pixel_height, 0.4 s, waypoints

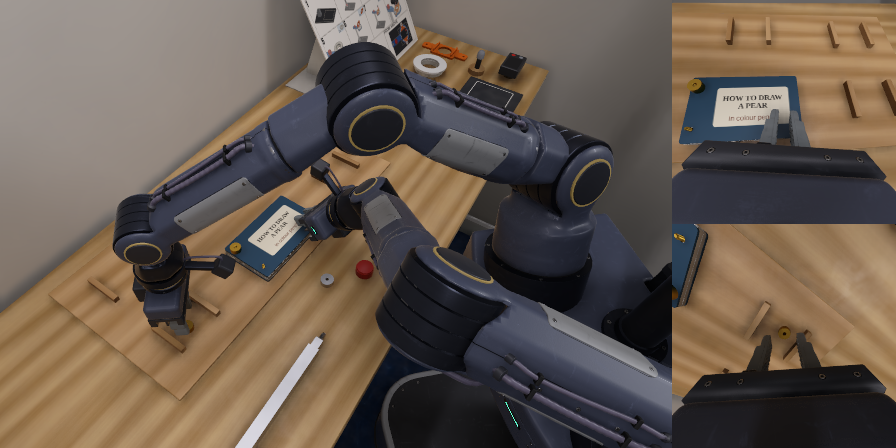R -216 682 359, 0 100 0, 11 0 -99, 36. L -29 691 582, -53 70 47, 66 0 75, 15. Base. Camera 731, 3 77 63, 100 -4 0

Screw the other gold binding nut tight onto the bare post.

R185323022500500500500 L304217037500500500500 B500500500
